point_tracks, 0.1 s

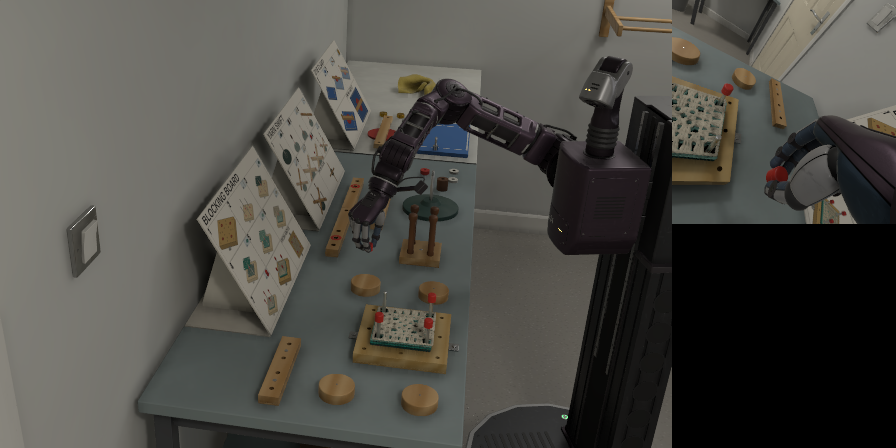R 72 46 1778, -2 89 45, -68 32 -67, 12, tips 13 25 105, 20 49 105, 5 50 105, -8 35 49, -18 35 44. Base. Camera 991, 3 -90 -44
0: (370.1, 194.0, 1.725)
1: (372.5, 241.6, 1.789)
2: (363.1, 246.4, 1.768)
3: (0.013, 0.025, 0.105)
4: (0.020, 0.049, 0.105)
5: (0.005, 0.050, 0.105)
6: (-0.008, 0.035, 0.049)
7: (-0.018, 0.035, 0.044)
base: (0.000, 0.000, 0.000)

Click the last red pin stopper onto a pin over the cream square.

0: (378.9, 209.3, 1.689)
1: (378.8, 258.5, 1.748)
2: (373.0, 261.7, 1.735)
3: (0.013, 0.032, 0.103)
4: (0.020, 0.047, 0.104)
5: (0.005, 0.045, 0.103)
